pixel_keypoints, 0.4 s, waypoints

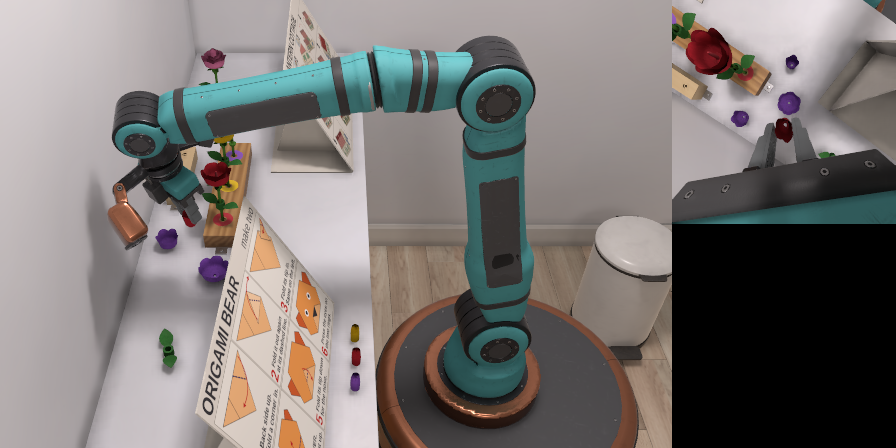R -265 -22 1312, 18 60 78, 72 46 -52, 22. Base. Camera 1048, 0 -74 -67

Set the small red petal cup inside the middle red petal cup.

R338328551354389546367401549 B500500500
